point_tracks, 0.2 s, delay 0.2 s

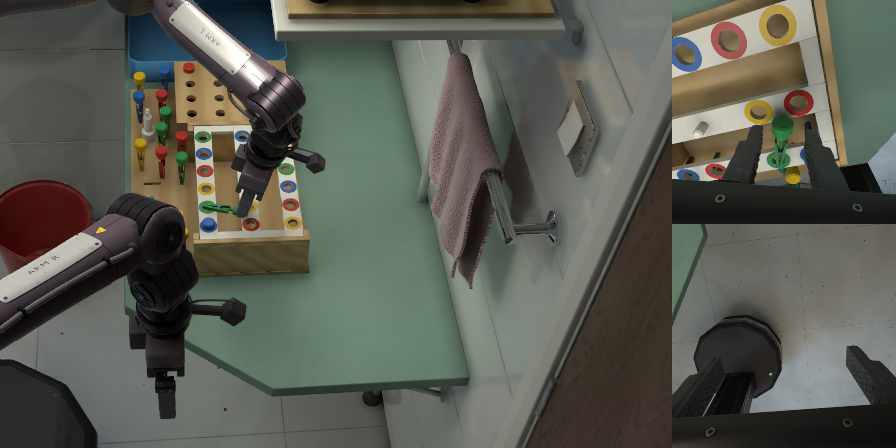R -225 198 1460, -9 65 76, 10 76 -64, 110. L -155 -43 1909, -29 58 76, -23 73 -65, 37. Base. Camera 2317, 9 -65 -76
0: (164.0, 318.7, 1.369)
1: (166.5, 330.6, 1.501)
2: (166.6, 413.2, 1.418)
10: (262.7, 155.3, 1.817)
11: (241.4, 210.1, 1.890)
12: (250.7, 186.9, 1.927)
base: (0.000, 0.000, 0.000)

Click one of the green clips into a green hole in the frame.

0: (163.7, 316.9, 1.369)
1: (166.2, 329.1, 1.502)
2: (166.3, 411.5, 1.419)
10: (262.7, 155.0, 1.819)
11: (241.4, 209.7, 1.892)
12: (250.7, 186.5, 1.928)
